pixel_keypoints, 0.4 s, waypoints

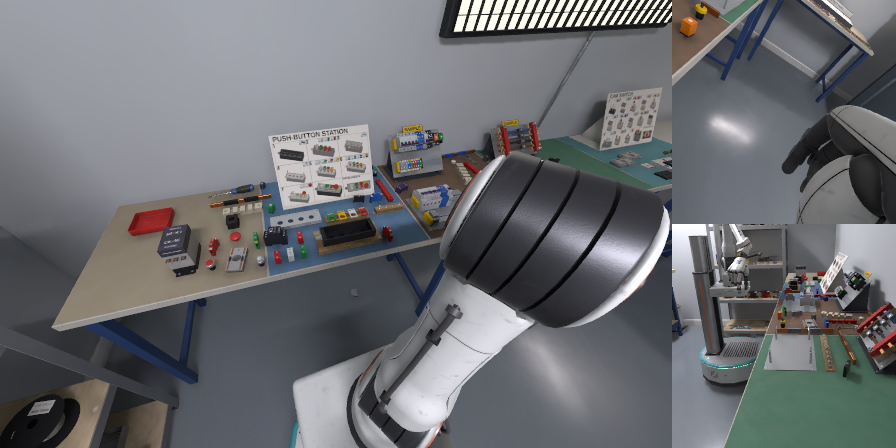R 511 125 716, 0 70 71, 100 -6 6, 50, tips 21 17 176, 21 116 178, 9 62 106, -14 57 94, -30 55 85. Base. Head -19 45. Camera 1540, 0 -71 -71

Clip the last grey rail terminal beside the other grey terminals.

R673554605645588594663585593t500500500m500500500r499500500l500500500 B500500500 E501500
